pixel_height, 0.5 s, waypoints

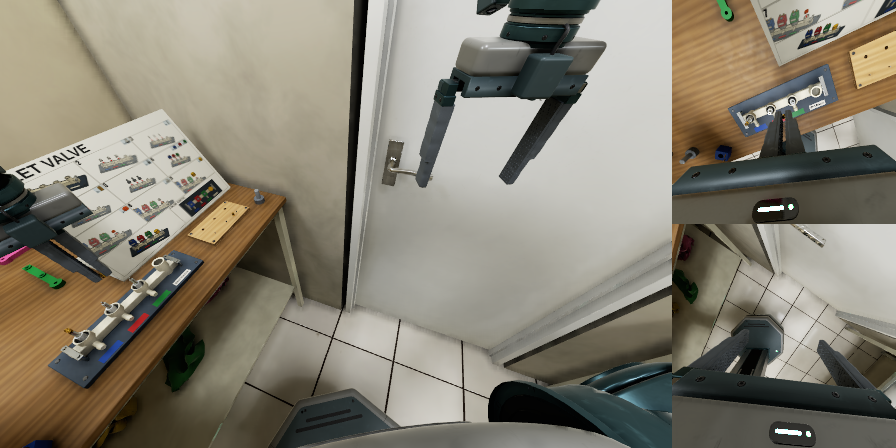R 204 199 299, 0 100 0, 100 0 6, 128. L -462 377 236, 0 100 1, 57 -1 82, 6. Base. Camera 514, 0 72 70, 100 0 0

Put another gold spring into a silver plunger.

R465174315500500500500 L087294110499500500499 B500500500
